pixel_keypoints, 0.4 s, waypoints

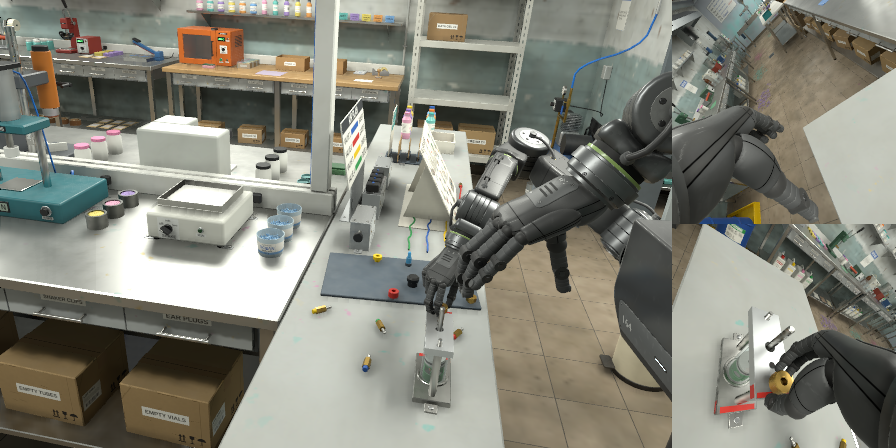R 212 165 1062, -3 90 43, -73 27 -63, 26, tips 13 20 104, 20 59 105, 5 59 105, -8 34 49, -19 34 44. L 179 57 536, -5 91 41, 100 5 0, 81, tips 13 10 103, 18 -89 104, 3 -90 105, -11 -90 102, -24 -88 86. Base. Camera 719, 5 -91 -41

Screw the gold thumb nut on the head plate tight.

R612541502601614502607629497t500505500i500498500m500496500r500499507l501498506 L698414502724586501625579501 B500500500
